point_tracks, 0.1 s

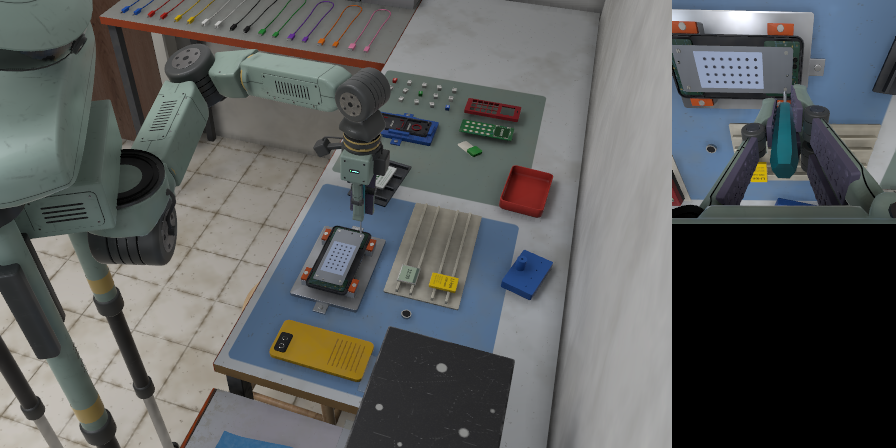R 45 -29 1221, 1 73 69, 32 -65 69, 12. Base. Camera 926, -1 -73 -69
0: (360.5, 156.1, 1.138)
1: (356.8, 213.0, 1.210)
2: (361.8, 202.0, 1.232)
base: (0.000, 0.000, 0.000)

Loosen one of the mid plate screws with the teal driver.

0: (360.7, 158.4, 1.142)
1: (358.0, 213.0, 1.217)
2: (361.1, 206.0, 1.231)
